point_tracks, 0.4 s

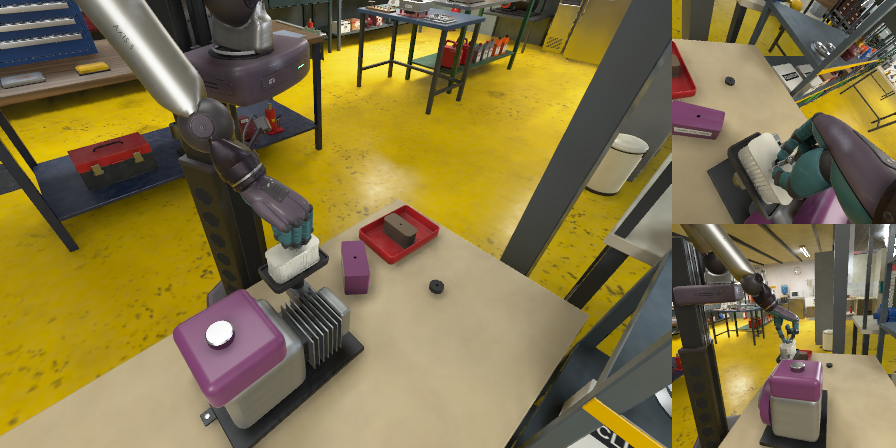R -78 31 593, -1 74 67, 93 25 -26, 3, tips 13 32 123, 16 57 124, 6 43 73, -10 40 65, -21 39 59. Base. Camera 674, 1 -75 -67
0: (286.3, 185.5, 0.513)
1: (286.2, 238.2, 0.596)
2: (297.8, 241.6, 0.590)
3: (0.013, 0.032, 0.123)
4: (0.016, 0.057, 0.124)
5: (0.006, 0.043, 0.073)
6: (-0.010, 0.040, 0.065)
7: (-0.021, 0.039, 0.059)
base: (0.000, 0.000, 0.000)

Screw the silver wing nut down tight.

0: (284.3, 184.4, 0.512)
1: (287.5, 236.1, 0.597)
2: (293.9, 242.3, 0.586)
3: (0.016, 0.042, 0.121)
4: (0.018, 0.048, 0.121)
5: (0.006, 0.044, 0.069)
6: (-0.010, 0.040, 0.061)
7: (-0.020, 0.040, 0.055)
